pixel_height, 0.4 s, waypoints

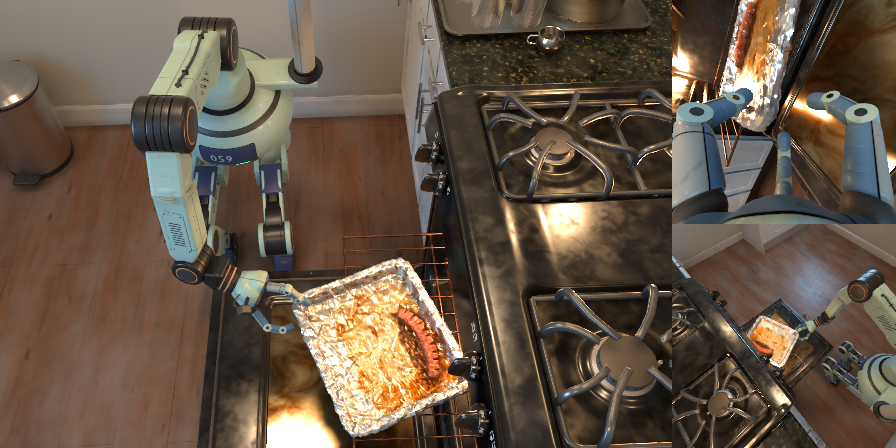R -111 1223 678, 88 41 -25, -41 91 7, 65, tips 0 -47 147, 32 19 145, -32 19 145. Camera 1467, -2 80 60, 100 2 0

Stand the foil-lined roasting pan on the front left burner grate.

R302308243493512469514t500499500i509505501m491505501
